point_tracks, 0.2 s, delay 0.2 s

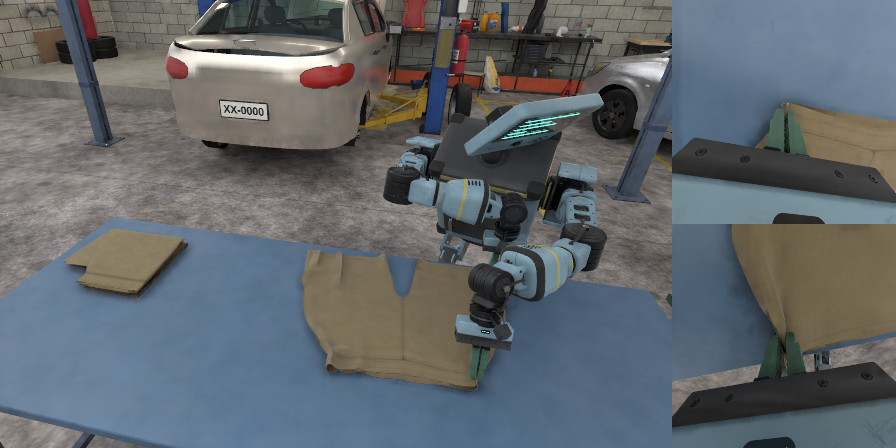R 481 135 1218, 0 85 52, -97 -13 20, 8. L 309 329 897, -10 98 14, -98 -12 18, 3. Base. Camera 1588, 2 -86 -51
0: (504.5, 234.6, 1.155)
1: (500.7, 268.9, 1.215)
2: (490.8, 267.5, 1.221)
10: (483.6, 320.6, 0.880)
11: (469.9, 371.4, 0.899)
12: (480.8, 373.4, 0.895)
base: (0.000, 0.000, 0.000)

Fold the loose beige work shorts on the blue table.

0: (502.0, 220.1, 1.128)
1: (499.1, 255.2, 1.190)
2: (490.1, 254.1, 1.197)
10: (482.9, 313.6, 0.873)
11: (469.4, 365.3, 0.890)
12: (478.9, 367.2, 0.886)
